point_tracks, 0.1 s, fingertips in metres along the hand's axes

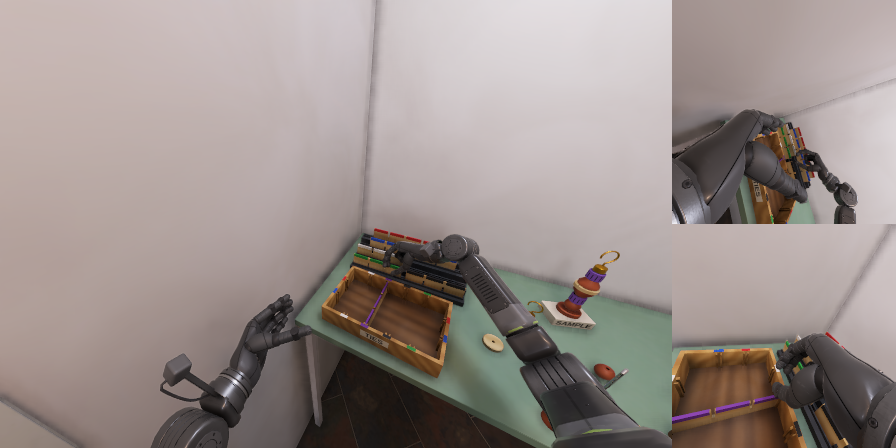R 178 143 728, -44 76 48, -42 -65 64, 20, tips 15 29 124, 24 64 126, 6 64 125, -10 40 64, -22 39 59. L -85 184 458, 83 -38 40, 49 19 -85, 96, tips 15 12 123, 21 -106 124, 4 -106 125, -13 -107 122, -28 -104 102. Base. Camera 1488, 0 -86 -50
0: (412.0, 240.4, 0.670)
1: (393.2, 271.9, 0.715)
2: (386.2, 262.4, 0.740)
3 thumb: (0.015, 0.029, 0.124)
4 index: (0.024, 0.064, 0.126)
5 middle: (0.006, 0.064, 0.125)
6 ring: (-0.010, 0.040, 0.064)
7 little: (-0.022, 0.039, 0.059)
10: (233.9, 348.7, 0.410)
11: (304.1, 330.0, 0.409)
12: (284.9, 299.6, 0.507)
13 thumb: (0.015, 0.012, 0.123)
14 index: (0.021, -0.106, 0.124)
15 middle: (0.004, -0.106, 0.125)
16 ring: (-0.013, -0.107, 0.122)
17 little: (-0.028, -0.104, 0.102)
base: (0.000, 0.000, 0.000)

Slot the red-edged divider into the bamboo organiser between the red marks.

0: (418.7, 234.7, 0.682)
1: (397.9, 262.8, 0.740)
2: (393.3, 253.1, 0.767)
5 middle: (0.005, 0.064, 0.125)
6 ring: (-0.010, 0.040, 0.065)
7 little: (-0.021, 0.039, 0.059)
10: (233.8, 348.8, 0.410)
11: (304.0, 330.1, 0.409)
12: (284.8, 299.6, 0.507)
